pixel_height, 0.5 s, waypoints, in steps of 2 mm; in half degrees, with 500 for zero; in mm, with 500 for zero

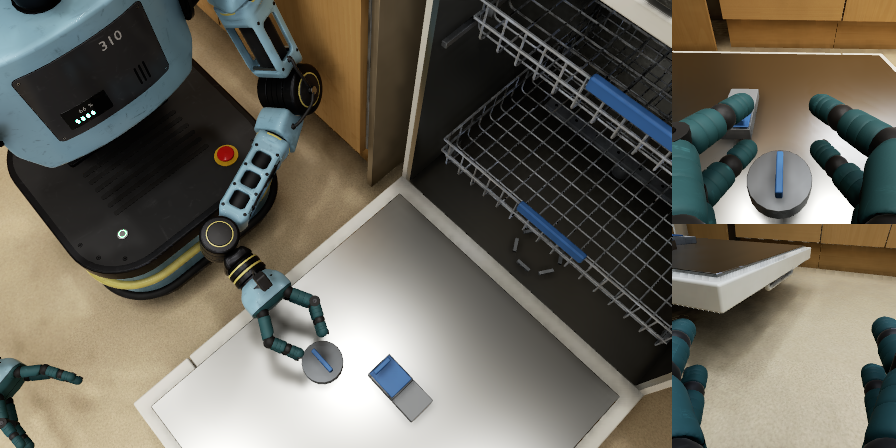R -554 1087 127, 87 7 -49, -48 -5 -87, 112, tips 19 -66 131, 19 66 131, -19 66 131, -19 -66 131. L -80 955 218, 66 23 -72, -74 0 -68, 35, tips 19 24 131, 19 -28 132, -19 -28 132, -19 28 132. Camera 1239, -3 91 41, 100 3 0

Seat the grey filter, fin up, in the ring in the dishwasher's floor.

R047409076500500500500 L310345116497501498477t500488498i500516497m500516497r500484497
